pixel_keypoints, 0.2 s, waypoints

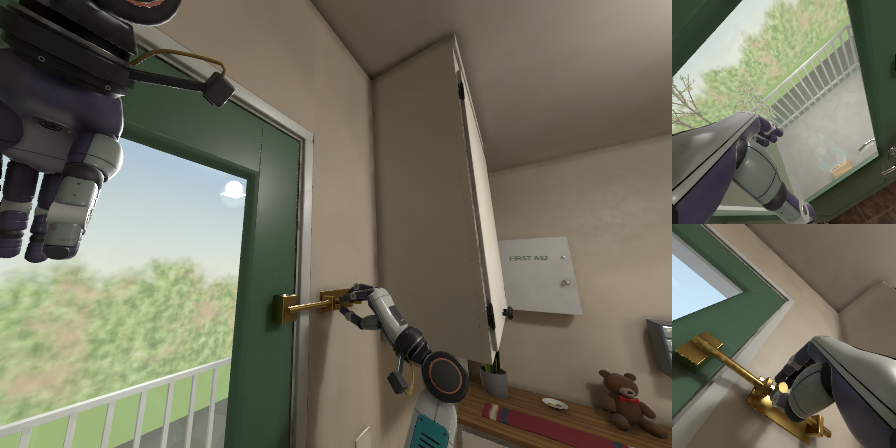R 21 180 507, -79 13 60, 0 -98 21, 9, tips 16 35 122, 21 57 122, 4 60 123, -12 54 120, -28 56 107. L -231 18 187, 0 98 -20, 79 -13 -60, 93, tips 15 10 122, 21 -103 119, 4 -105 123, -13 -106 119, -28 -102 98. Camera 1674, 0 -98 20

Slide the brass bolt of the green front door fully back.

R561623523512622522512609518t501516494i500492498m500496499r500500500l500500500 L257342502
